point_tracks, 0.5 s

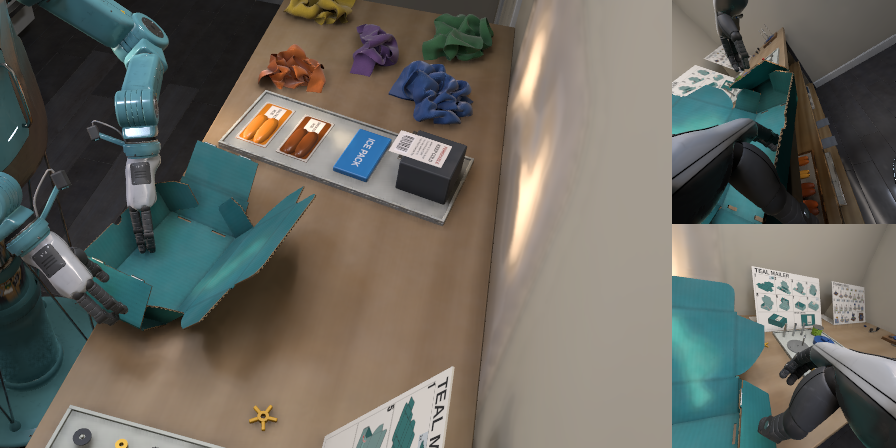R -353 108 1110, 38 44 82, 50 65 -58, 60, tips 15 9 124, 21 84 125, 4 84 125. L -366 -1 1360, -8 66 75, -21 -75 63, 96, tips 15 12 123, 21 -106 124, 4 -107 125. Base. Camera 1883, 7 -69 -72
0: (55.2, 262.2, 1.012)
1: (100.8, 274.7, 1.133)
2: (117.1, 310.7, 1.087)
3: (0.015, 0.009, 0.124)
4: (0.021, 0.084, 0.125)
5: (0.004, 0.084, 0.125)
10: (134.8, 178.2, 1.270)
11: (142.3, 200.3, 1.396)
12: (144.5, 245.7, 1.323)
13: (0.015, 0.012, 0.123)
14: (0.021, -0.106, 0.124)
15: (0.004, -0.107, 0.125)
base: (0.000, 0.000, 0.000)

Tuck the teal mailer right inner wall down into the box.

0: (55.3, 262.3, 1.012)
1: (100.9, 274.7, 1.133)
2: (117.2, 310.8, 1.087)
10: (134.9, 178.3, 1.270)
11: (142.3, 200.5, 1.396)
12: (144.5, 245.8, 1.323)
14: (0.021, -0.105, 0.124)
15: (0.004, -0.106, 0.125)
